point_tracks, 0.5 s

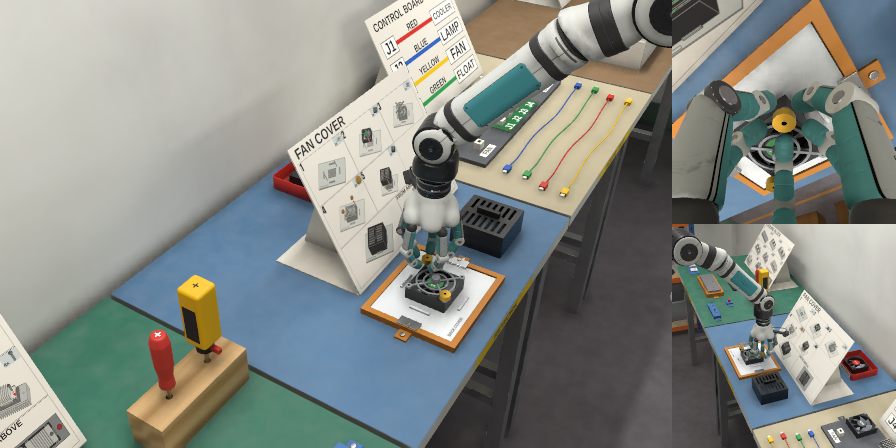R 170 61 1372, 1 80 59, 82 34 -46, 33, tips 0 -24 147, 23 -7 146, 15 20 147, -14 20 146, -23 -7 146. Base. Camera 922, -1 -80 -59
0: (431.1, 202.6, 1.301)
1: (414.1, 250.6, 1.384)
2: (439.2, 260.8, 1.360)
3: (0.000, -0.024, 0.147)
4: (0.023, -0.007, 0.146)
5: (0.015, 0.020, 0.147)
6: (-0.014, 0.020, 0.146)
7: (-0.023, -0.007, 0.146)
base: (0.000, 0.000, 0.000)

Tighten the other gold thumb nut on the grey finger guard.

0: (430.7, 203.3, 1.302)
1: (418.1, 252.4, 1.383)
2: (434.9, 260.2, 1.364)
3: (0.000, -0.018, 0.147)
4: (0.014, -0.005, 0.146)
5: (0.010, 0.014, 0.146)
6: (-0.009, 0.013, 0.146)
7: (-0.016, -0.005, 0.146)
